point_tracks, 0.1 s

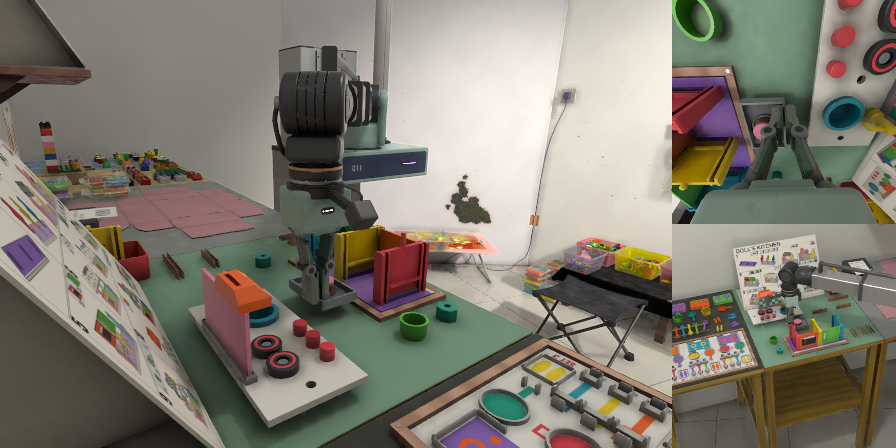R -26 83 519, -1 96 28, -81 15 -57, 2. Camera 269, 1 -96 -28
0: (314.5, 196.6, 0.485)
1: (321.6, 286.1, 0.525)
2: (307.2, 290.4, 0.513)

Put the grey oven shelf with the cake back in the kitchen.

0: (314.4, 157.1, 0.472)
1: (321.1, 252.2, 0.511)
2: (307.6, 255.4, 0.500)
